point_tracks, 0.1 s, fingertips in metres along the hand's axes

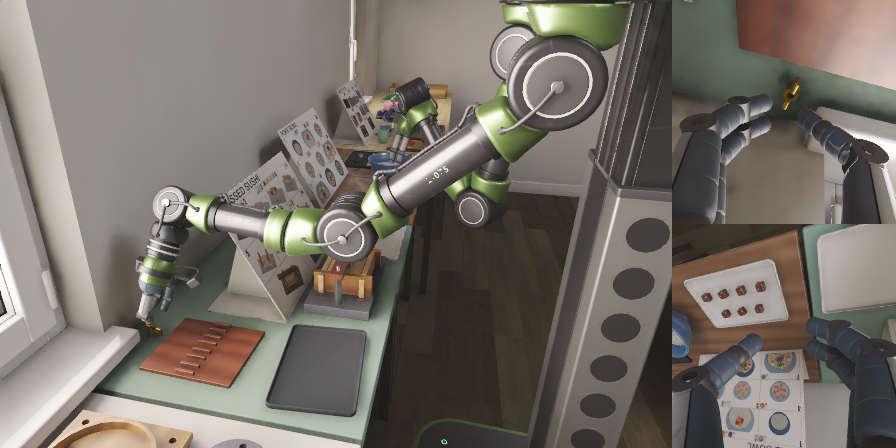R 192 -208 1478, -17 77 61, -38 52 -76, 39, tips 0 -29 145, 12 28 146, -12 28 146. L -374 179 1001, -27 77 58, -17 55 -82, 23, tips 0 21 145, 12 -19 146, -12 -19 146. Base. Camera 1428, 0 -91 -41
0: (408.4, 119.6, 1.404)
1: (400.7, 151.0, 1.500)
2: (395.3, 159.1, 1.455)
3 thumb: (0.000, -0.029, 0.145)
4 index: (0.012, 0.028, 0.146)
5 middle: (-0.012, 0.028, 0.146)
10: (157.2, 268.0, 0.931)
11: (148.8, 317.0, 0.983)
12: (158.8, 302.4, 1.018)
13 thumb: (0.000, 0.021, 0.145)
14 index: (0.012, -0.019, 0.146)
15 middle: (-0.012, -0.019, 0.146)
base: (0.000, 0.000, 0.000)

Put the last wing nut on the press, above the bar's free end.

0: (408.5, 119.6, 1.404)
1: (400.8, 151.0, 1.500)
2: (395.4, 159.2, 1.455)
10: (157.9, 275.1, 0.939)
11: (150.1, 322.0, 0.993)
12: (158.7, 309.3, 1.024)
13 thumb: (0.000, 0.016, 0.144)
14 index: (0.012, -0.015, 0.145)
15 middle: (-0.012, -0.015, 0.145)
